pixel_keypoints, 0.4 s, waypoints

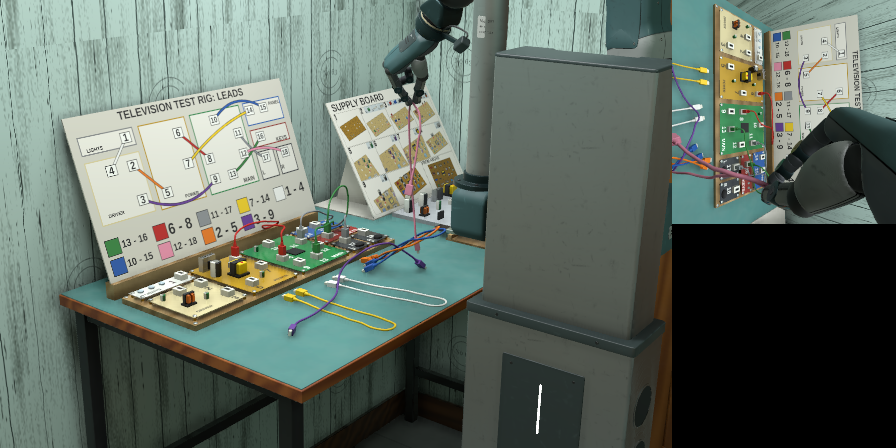R 141 -235 1770, 22 69 69, -98 16 15, 0, tips 16 39 125, 18 53 126, 7 45 63. Base. Camera 698, 0 -95 -31

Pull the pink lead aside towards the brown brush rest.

R563234502580310501567314502t500515494i502485494m500500501 B500500500
